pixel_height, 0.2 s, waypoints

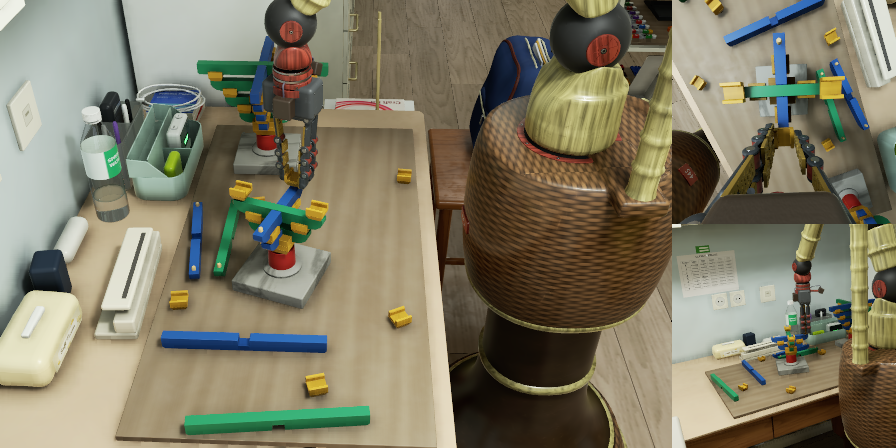R -73 751 1130, -1 100 -1, -93 0 37, 29. Camera 955, 0 61 79, 100 0 0

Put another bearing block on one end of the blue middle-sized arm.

R294171202500500500512
